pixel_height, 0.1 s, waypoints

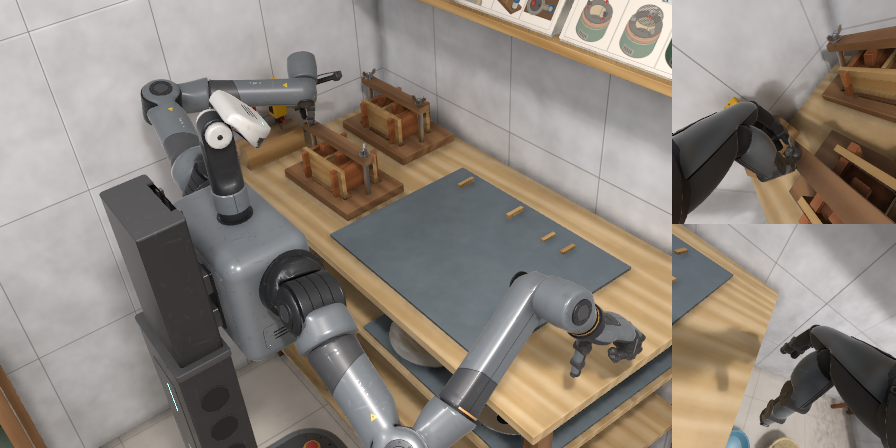R 350 1043 923, 0 100 0, 93 0 37, 90, tips 16 -8 123, 28 97 126, 6 101 125, -13 41 67. L -192 994 1828, -1 100 1, 25 1 -97, 20, tips 17 -28 124, 25 -65 124, 6 -65 124, -13 -40 67. Base. Camera 1163, -7 60 80, 99 12 0

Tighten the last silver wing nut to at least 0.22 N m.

R601358120500500500501t500500500i501506498m500500500r500500500 L308115170499528500499t499499500i500500500m500500500r500500500 B500500500
